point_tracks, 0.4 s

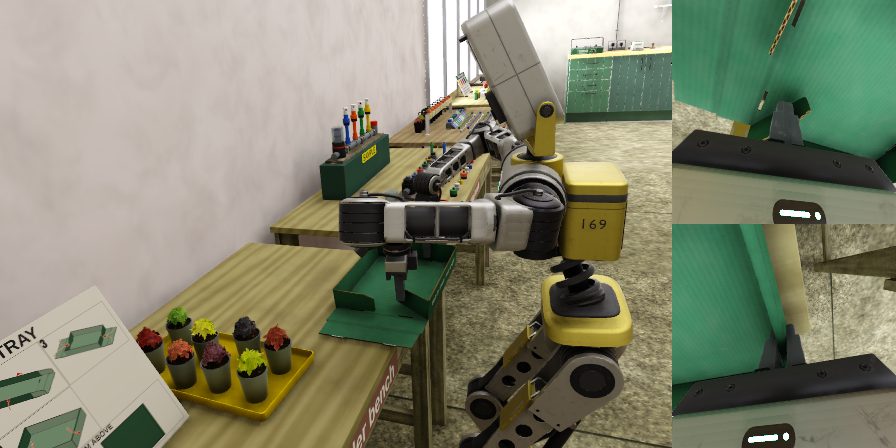R 269 83 1512, 7 94 34, 40 -34 85, 9. L 156 172 1248, 12 91 40, 19 -41 89, 0. Base. Camera 1454, -9 -93 -35
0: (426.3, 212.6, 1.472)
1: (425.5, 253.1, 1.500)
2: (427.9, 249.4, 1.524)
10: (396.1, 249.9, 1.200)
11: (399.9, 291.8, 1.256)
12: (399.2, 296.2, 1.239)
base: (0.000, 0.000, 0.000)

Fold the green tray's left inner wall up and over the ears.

0: (426.5, 215.6, 1.475)
1: (426.4, 255.7, 1.506)
2: (428.5, 252.1, 1.528)
10: (382.6, 264.3, 1.118)
11: (391.3, 297.1, 1.206)
12: (385.8, 317.8, 1.147)
